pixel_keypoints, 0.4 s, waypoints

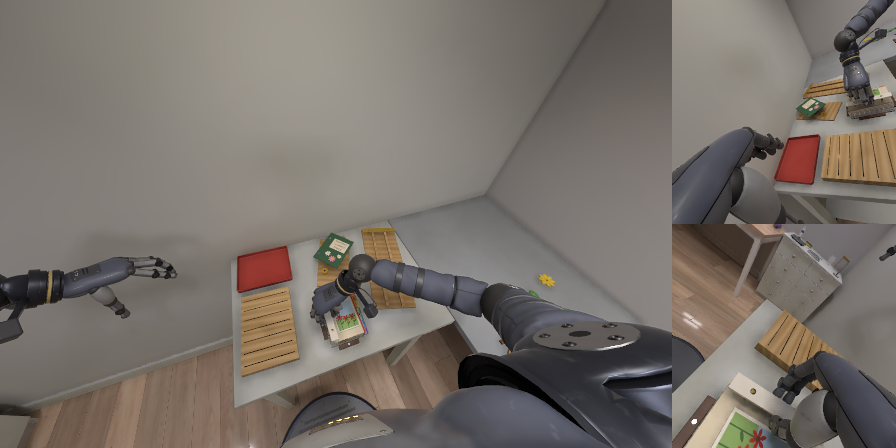R -25 283 685, 1 70 72, -95 23 -21, 18, tips 14 29 124, 23 61 125, 6 61 125, -10 41 59, -22 41 54. L -435 159 520, 23 60 77, -64 69 -35, 96, tips 15 12 123, 21 -106 124, 4 -106 125, -13 -107 122, -28 -104 102. Base. Camera 771, 0 -68 -74

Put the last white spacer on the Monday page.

R489611505495636502487639507t500507498i500497499m500495499r501499501l501500500 L259567499289631499335572501 B500500501
